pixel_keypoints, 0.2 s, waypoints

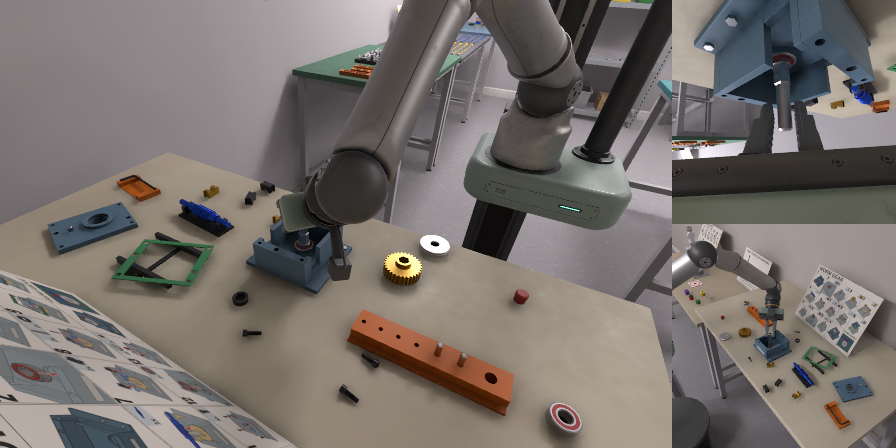R -51 -10 584, -30 13 94, -93 19 -33, 20. Base. Camera 421, 4 -81 -59

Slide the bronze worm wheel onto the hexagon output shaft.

R488463491482480495455488491 B500500500
